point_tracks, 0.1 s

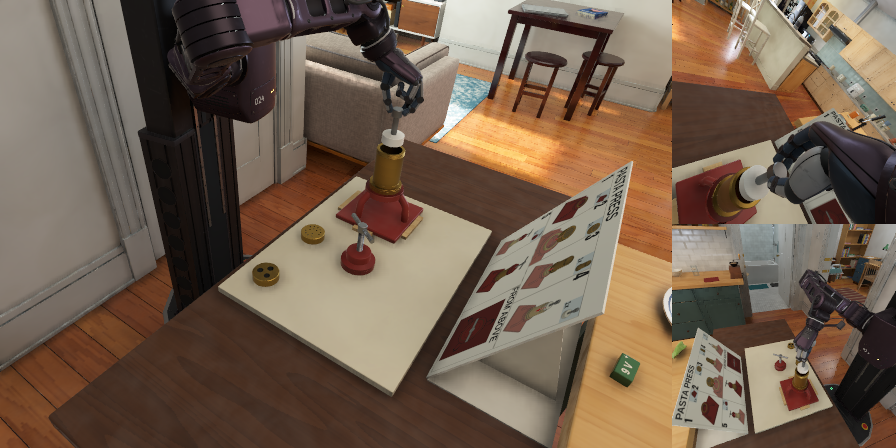R 120 -224 847, -7 78 62, 100 7 3, 15, tips 13 25 104, 20 52 105, 5 53 105, -9 35 48, -18 35 43. Base. Camera 1449, 7 -79 -61
0: (407.8, 42.5, 0.773)
1: (388.1, 106.3, 0.847)
2: (406.0, 107.7, 0.848)
3: (0.013, 0.025, 0.104)
4: (0.020, 0.052, 0.105)
5: (0.005, 0.053, 0.105)
6: (-0.009, 0.035, 0.048)
7: (-0.018, 0.035, 0.043)
base: (0.000, 0.000, 0.000)

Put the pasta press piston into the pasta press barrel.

0: (407.4, 46.3, 0.777)
1: (391.5, 109.8, 0.851)
2: (401.9, 110.7, 0.851)
3: (0.015, 0.041, 0.099)
4: (0.019, 0.044, 0.103)
5: (0.005, 0.047, 0.103)
6: (-0.009, 0.035, 0.047)
7: (-0.018, 0.034, 0.043)
